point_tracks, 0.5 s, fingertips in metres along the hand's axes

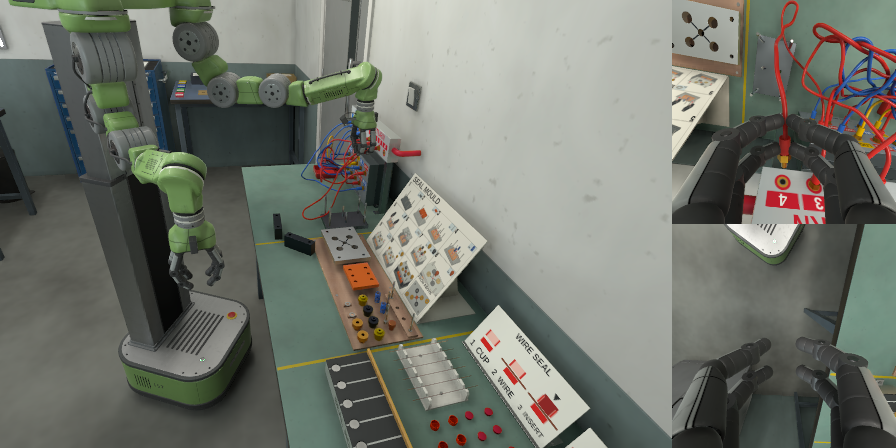R -310 121 870, -6 85 53, 93 -14 33, 27, tips 18 -21 147, 18 21 146, -18 22 146, -18 -21 146. L 93 -259 1365, -3 84 55, -41 -51 76, 1, tips 19 9 144, 18 -8 143, -18 -10 144, -18 12 144. Base. Camera 756, 6 -85 -52
0: (191.2, 232.2, 0.807)
1: (187.4, 278.2, 0.863)
2: (209.0, 274.5, 0.878)
3 thumb: (0.018, -0.021, 0.147)
4 index: (0.018, 0.021, 0.146)
5 middle: (-0.018, 0.022, 0.146)
6 ring: (-0.018, -0.021, 0.146)
10: (363.5, 117.0, 1.299)
11: (359.8, 149.3, 1.373)
12: (362.5, 151.4, 1.357)
13 thumb: (0.019, 0.009, 0.144)
14 index: (0.018, -0.008, 0.143)
15 middle: (-0.018, -0.010, 0.144)
16 ring: (-0.018, 0.012, 0.144)
base: (0.000, 0.000, 0.000)

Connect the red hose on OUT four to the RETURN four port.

0: (191.3, 232.1, 0.807)
1: (187.6, 278.1, 0.863)
2: (209.1, 274.4, 0.878)
3 thumb: (0.018, -0.022, 0.147)
4 index: (0.018, 0.022, 0.146)
5 middle: (-0.018, 0.022, 0.147)
6 ring: (-0.018, -0.022, 0.147)
10: (370.4, 115.6, 1.320)
11: (366.0, 147.7, 1.392)
12: (367.9, 149.7, 1.376)
13 thumb: (0.018, -0.012, 0.132)
14 index: (0.018, 0.022, 0.124)
15 middle: (-0.018, 0.023, 0.124)
16 ring: (-0.018, -0.021, 0.124)
